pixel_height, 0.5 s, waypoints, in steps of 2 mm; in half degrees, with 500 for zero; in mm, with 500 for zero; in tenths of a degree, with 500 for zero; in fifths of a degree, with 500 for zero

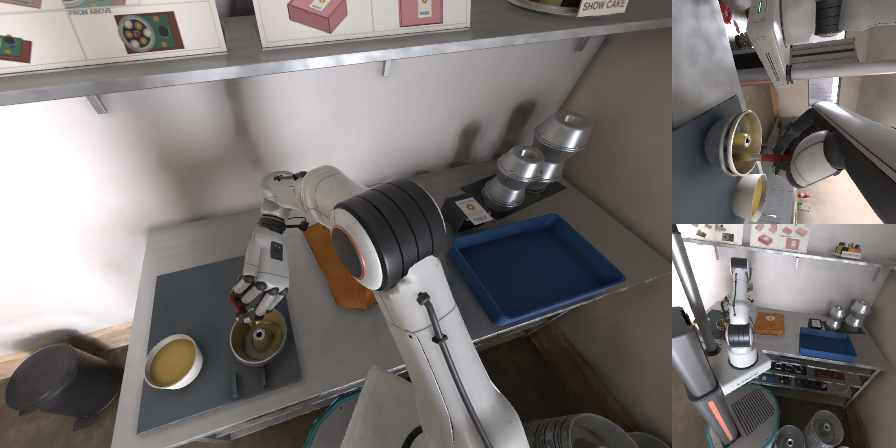R -211 619 258, -61 66 -44, 47 -15 -87, 7, tips 20 51 177, 34 78 178, 9 79 179, -14 61 79, -31 59 72. Base. Head 26 50. Camera 1645, 0 77 64, 100 0 0

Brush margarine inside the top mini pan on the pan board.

R235322508501499499493t505523492i497485494m500491496r500500500l501500500 B500500500
